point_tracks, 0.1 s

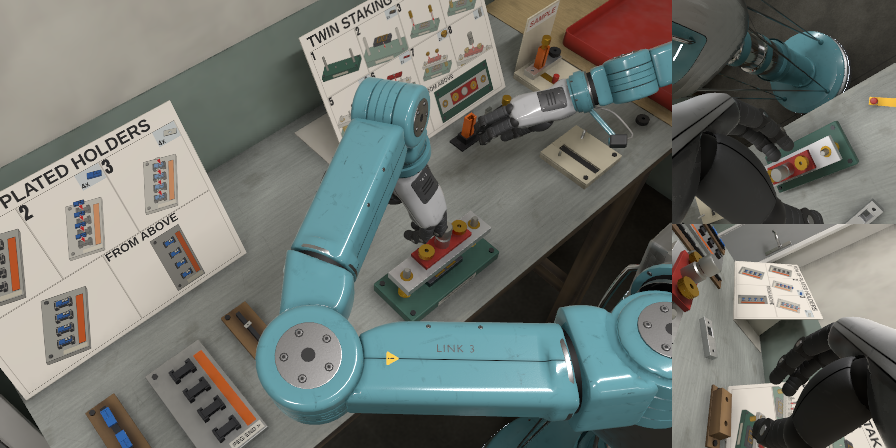R 268 -149 1139, -45 29 85, -88 3 -48, 33, tips 15 23 124, 24 71 125, 6 71 125. L 76 -15 915, -29 15 95, -79 -60 -15, 60, tips 15 -9 124, 24 -84 125, 6 -84 125. Base. Camera 1006, -2 -59 -81
0: (546.2, 103.0, 1.037)
1: (507.1, 134.6, 1.152)
2: (482.7, 133.7, 1.126)
3: (0.015, 0.023, 0.124)
4: (0.024, 0.071, 0.125)
5: (0.006, 0.071, 0.125)
10: (429.1, 195.3, 0.801)
11: (368.7, 193.7, 0.909)
12: (414.7, 229.5, 0.921)
13: (0.015, -0.009, 0.124)
14: (0.024, -0.084, 0.125)
15: (0.006, -0.084, 0.125)
base: (0.000, 0.000, 0.000)

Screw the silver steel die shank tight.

0: (546.3, 102.8, 1.037)
1: (507.2, 134.4, 1.152)
2: (482.7, 133.5, 1.126)
4: (0.025, 0.072, 0.125)
5: (0.006, 0.072, 0.125)
10: (429.3, 196.1, 0.800)
11: (368.3, 193.5, 0.908)
12: (413.7, 230.0, 0.920)
13: (0.015, -0.010, 0.124)
15: (0.006, -0.085, 0.125)
